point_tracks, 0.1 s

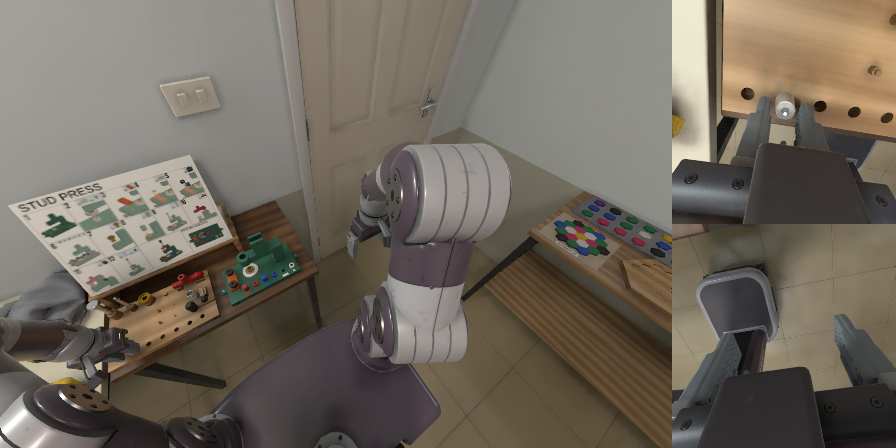R 91 61 654, 0 64 77, 86 -40 33, 94. L -585 360 629, -5 58 82, 85 -40 33, 27. Base. Camera 738, 0 -64 -77
0: (371.4, 216.7, 0.561)
1: (349.9, 252.4, 0.635)
2: (381.6, 235.6, 0.672)
10: (90.6, 345.7, 0.531)
11: (136.2, 346.3, 0.636)
12: (116.8, 356.2, 0.621)
base: (0.000, 0.000, 0.000)

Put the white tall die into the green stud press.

0: (371.4, 216.7, 0.561)
1: (349.9, 252.4, 0.635)
2: (381.6, 235.7, 0.672)
10: (90.9, 345.4, 0.531)
11: (133.0, 347.8, 0.634)
12: (120.6, 354.2, 0.624)
